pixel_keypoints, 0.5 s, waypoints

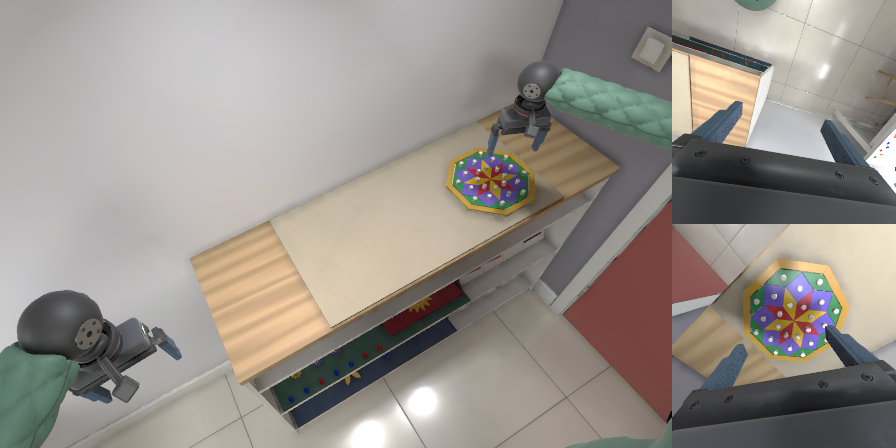R 475 -204 1101, 8 58 81, -99 10 2, 110. L -321 246 675, 8 58 81, -83 49 -27, 110. Base. Camera 990, -8 -57 -82

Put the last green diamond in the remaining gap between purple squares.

R683315485695367486647374486 L266686498267757498342688499 B500500500
